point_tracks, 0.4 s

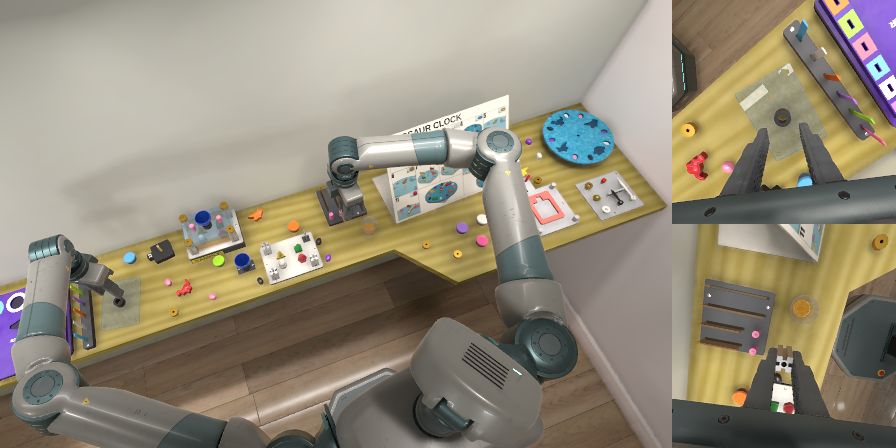R 28 -35 1214, 4 47 88, 39 80 -45, 19. L -617 185 1174, 3 47 88, -98 -15 11, 42. Base. Camera 2041, -3 -47 -88
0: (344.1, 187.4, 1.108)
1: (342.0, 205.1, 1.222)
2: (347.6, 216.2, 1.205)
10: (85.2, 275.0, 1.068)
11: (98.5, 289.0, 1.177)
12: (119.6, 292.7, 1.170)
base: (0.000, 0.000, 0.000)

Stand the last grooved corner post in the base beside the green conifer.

0: (300.8, 197.0, 1.099)
1: (303.8, 216.5, 1.210)
2: (306.1, 222.5, 1.200)
10: (85.4, 275.0, 1.068)
11: (98.6, 289.0, 1.177)
12: (119.7, 292.7, 1.170)
